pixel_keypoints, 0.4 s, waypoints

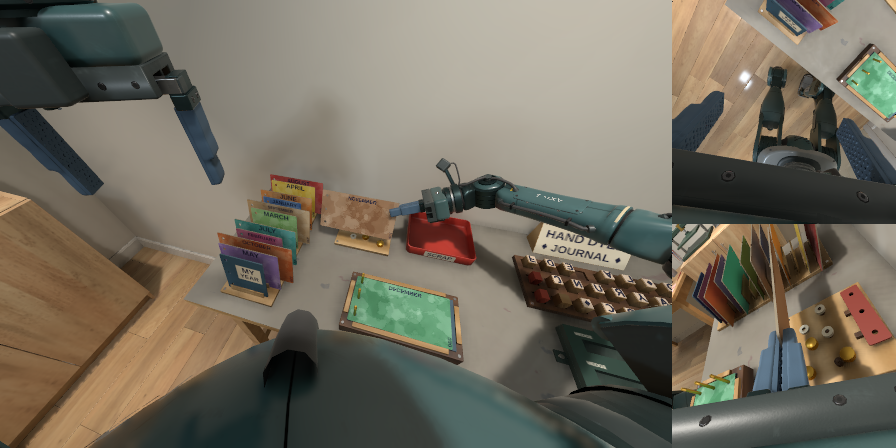R 153 -32 583, -91 19 37, 27 -41 87, 1. L -184 -49 223, 0 69 73, 99 -10 10, 110. Base. Head -8 47. Camera 528, 0 -69 -73

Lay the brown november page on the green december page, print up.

R635487403579506378578507371 L197176501 B500500500
